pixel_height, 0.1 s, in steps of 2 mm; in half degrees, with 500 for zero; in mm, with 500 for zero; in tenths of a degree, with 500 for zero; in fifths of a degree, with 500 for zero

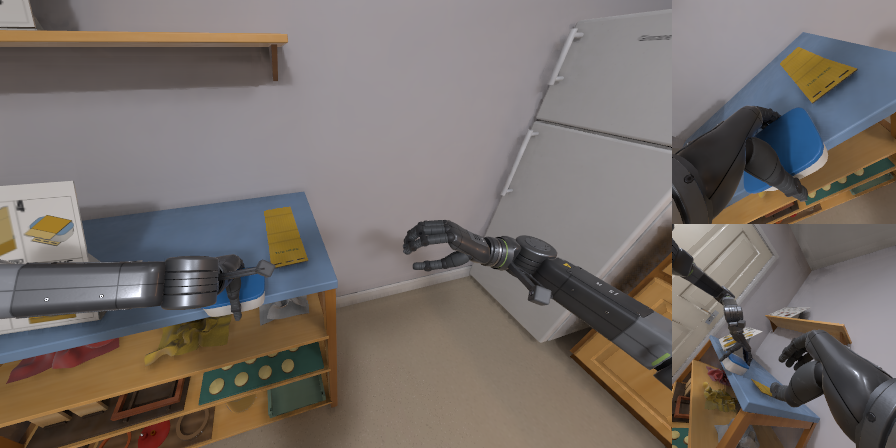R 159 337 368, -86 50 11, -49 -87 6, 35, tips 15 22 124, 20 72 125, 4 71 125, -13 72 121, -27 74 109. L -231 439 371, -4 99 15, 25 15 -95, 96, tips 15 16 122, 21 -111 122, 4 -109 124, -12 -110 120, -28 -105 102. Base. Head 5 28. Camera 1326, -1 57 82, 100 1 0

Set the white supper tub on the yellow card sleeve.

R414256494500500500499t500500500i500499500r500500500l500500500 L238289444500500500495t500495502i500501500m500513501r500511502l500509505 B500500500
